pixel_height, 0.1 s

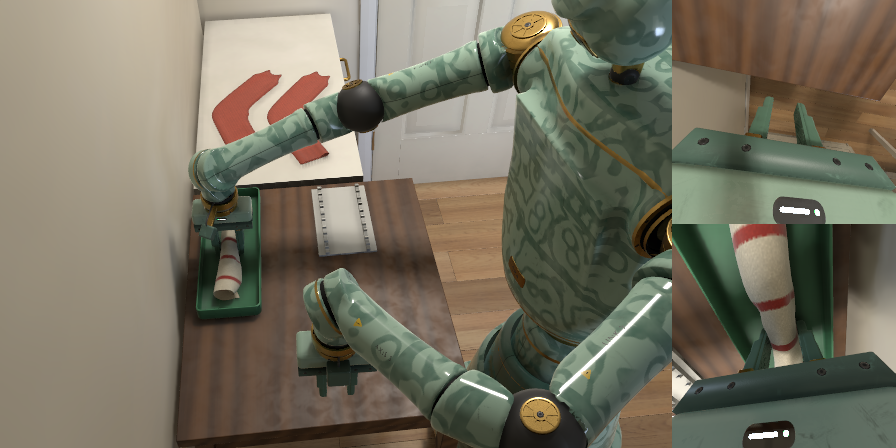R -227 986 901, 1 100 0, -100 1 -8, 35. L -8 883 521, -1 100 2, 100 1 7, 30. Base. Camera 1006, -1 71 70, 100 1 0

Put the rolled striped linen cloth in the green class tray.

R229247019500500500504 L336385123
